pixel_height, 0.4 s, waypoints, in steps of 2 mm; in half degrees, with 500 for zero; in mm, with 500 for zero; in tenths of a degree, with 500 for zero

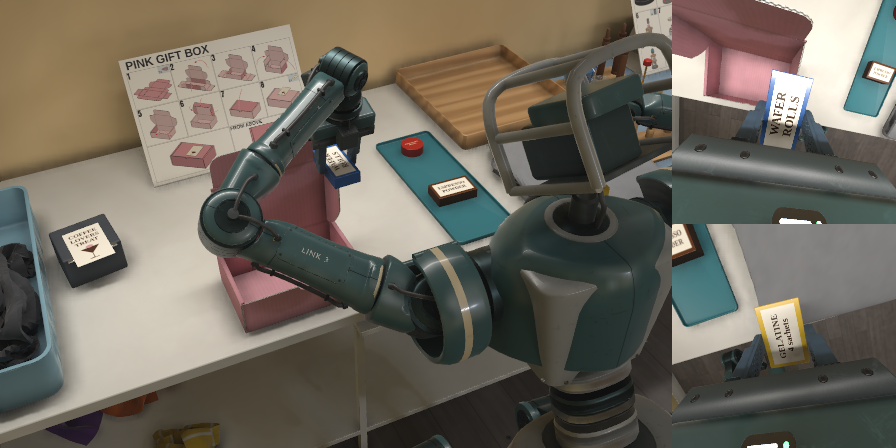R 465 900 1221, -7 97 25, 95 -1 31, 54. L -33 750 1092, -10 97 24, 92 -1 39, 48. Base. Camera 1823, -3 63 77, 100 4 0

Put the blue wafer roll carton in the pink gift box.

R587177462500500500490 L315193500500500501490 B500500500
